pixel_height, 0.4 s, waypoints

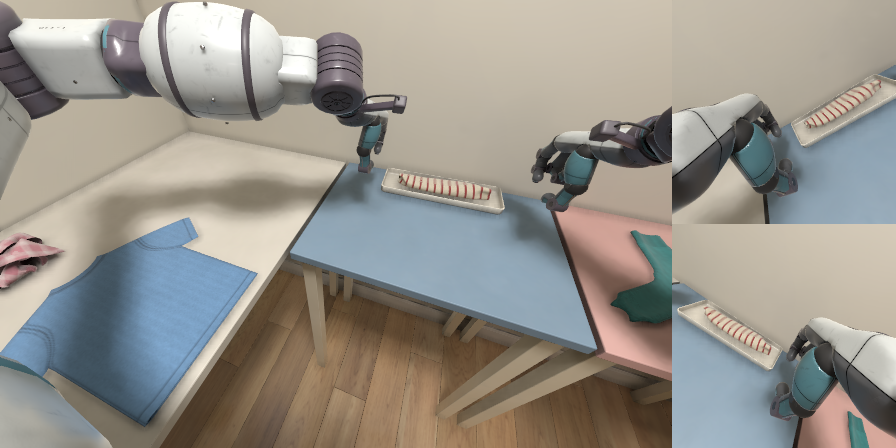R 419 312 418, -6 99 11, 22 -9 97, 27, tips 24 25 133, 25 91 135, 9 55 93. L 88 313 544, 11 99 5, -37 9 -92, 27, tips 24 -25 133, 25 -91 135, 9 -54 93. Base. Camera 440, 0 69 72, 100 0 0

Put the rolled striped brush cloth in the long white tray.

R541191131500500500499t500501500i500500500m500500500 L372159129500500500501t500499501i500501500m500501499 B500500500
